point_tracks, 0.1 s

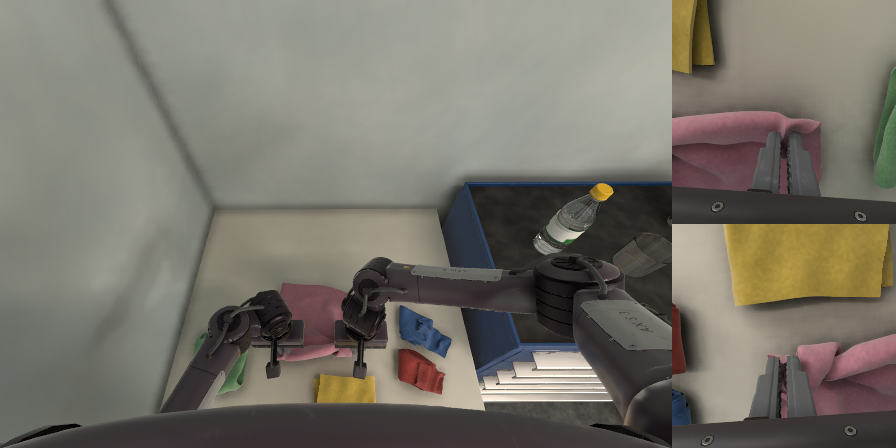R 53 300 756, 0 63 77, -100 -1 0, 5. L -125 300 758, 0 63 77, -100 0 1, 6. Base. Head 0 54. Camera 1642, 0 -58 -81
0: (360.1, 329.2, 0.663)
1: (362.1, 347.9, 0.756)
2: (351.8, 347.8, 0.756)
10: (275.8, 328.8, 0.665)
11: (278.0, 347.3, 0.758)
12: (288.6, 347.3, 0.758)
base: (0.000, 0.000, 0.000)
head: (0.000, 0.950)

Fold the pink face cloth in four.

0: (361.0, 329.7, 0.662)
1: (368.7, 348.4, 0.755)
2: (346.7, 348.2, 0.755)
10: (275.1, 329.2, 0.664)
11: (271.7, 347.7, 0.757)
12: (293.6, 347.8, 0.757)
